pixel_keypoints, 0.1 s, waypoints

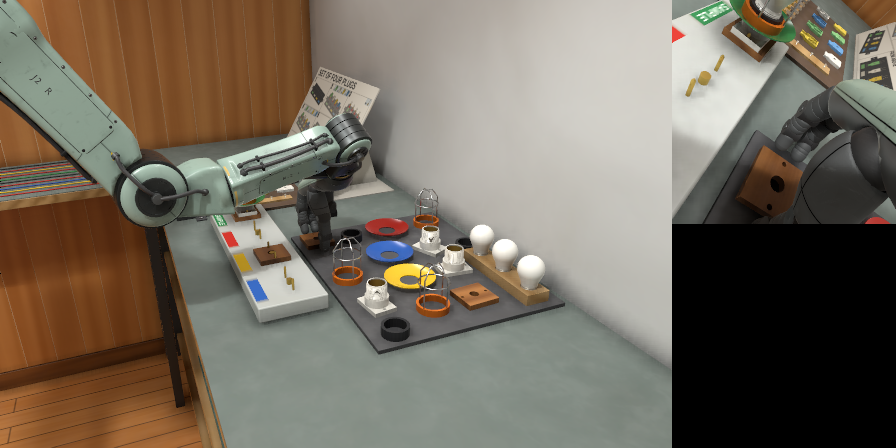R -39 21 1185, 2 91 41, -36 -37 86, 70, tips 20 11 148, 31 101 150, 8 101 150, -13 48 79. Base. Camera 512, -3 -92 -39

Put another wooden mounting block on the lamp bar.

R478434502486527509475507494t500509500i500491500m500492500r500500499 B500500500
